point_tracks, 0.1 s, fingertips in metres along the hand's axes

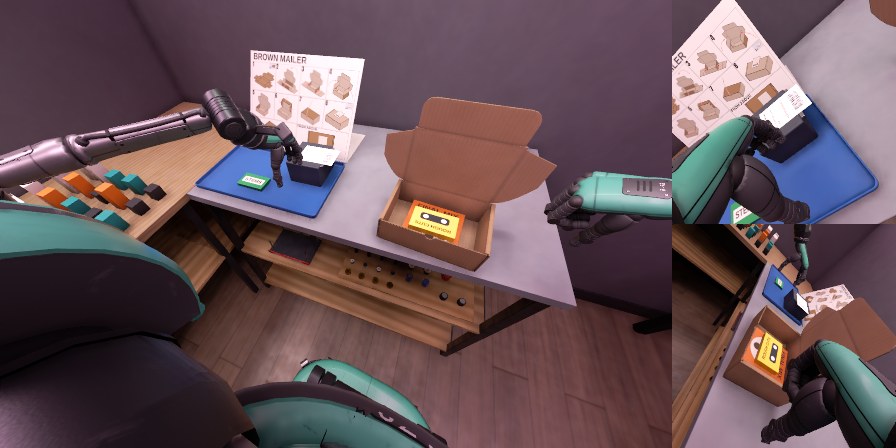R 380 9 396, -4 45 89, -84 -50 22, 16, tips 12 2 126, 20 32 79, 6 34 78, -9 31 73, -19 32 68. L -123 -140 588, 6 61 79, -39 74 -54, 79, tips 15 0 124, 21 -94 125, 4 -94 125, -13 -95 122, -28 -94 107. Base. Head 26 45. Camera 1282, -6 -62 -78
0: (634.0, 187.6, 0.289)
1: (561.3, 233.1, 0.392)
2: (539.7, 222.7, 0.400)
3 thumb: (0.012, 0.002, 0.126)
4 index: (0.020, 0.032, 0.079)
5 middle: (0.006, 0.034, 0.078)
6 ring: (-0.009, 0.031, 0.073)
7 little: (-0.019, 0.032, 0.068)
10: (275.8, 126.2, 0.493)
11: (278.1, 181.9, 0.561)
12: (297.4, 158.7, 0.615)
13 thumb: (0.015, 0.000, 0.124)
14 index: (0.021, -0.094, 0.125)
15 middle: (0.004, -0.094, 0.125)
16 ring: (-0.013, -0.095, 0.122)
17 little: (-0.028, -0.094, 0.107)
base: (0.000, 0.000, 0.000)
head: (0.457, 0.779)

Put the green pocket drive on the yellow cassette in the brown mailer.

0: (634.0, 187.5, 0.289)
1: (561.2, 233.0, 0.392)
2: (539.9, 222.7, 0.400)
5 middle: (0.006, 0.033, 0.079)
6 ring: (-0.009, 0.031, 0.074)
7 little: (-0.018, 0.032, 0.069)
10: (257.1, 123.0, 0.514)
11: (261.5, 177.1, 0.582)
12: (281.4, 155.0, 0.636)
17 little: (-0.028, -0.095, 0.107)
